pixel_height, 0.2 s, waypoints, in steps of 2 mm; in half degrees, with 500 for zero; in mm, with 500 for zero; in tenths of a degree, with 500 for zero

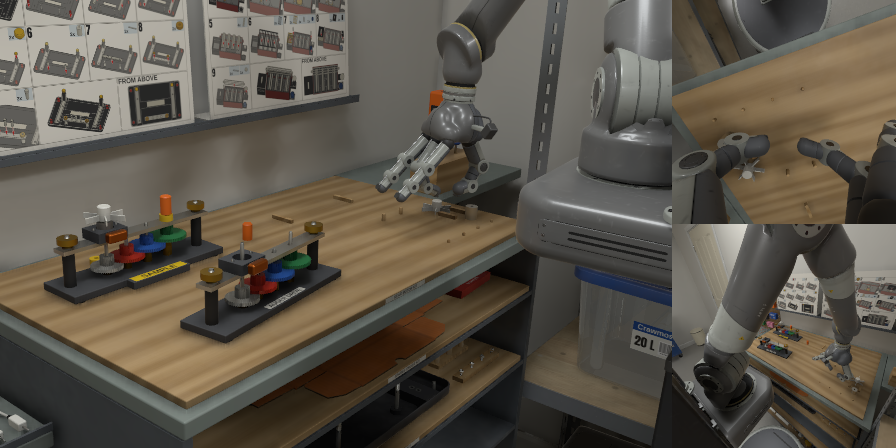R 222 411 1425, -5 100 -3, -87 -6 -49, 32, tips 0 -29 158, 30 124 158, 0 26 160, -30 125 156. Base. Camera 1375, 1 32 95, 100 -4 0

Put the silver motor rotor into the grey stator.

R456193478500492499500t500500500i500501499m500500499r500500500 B500500500
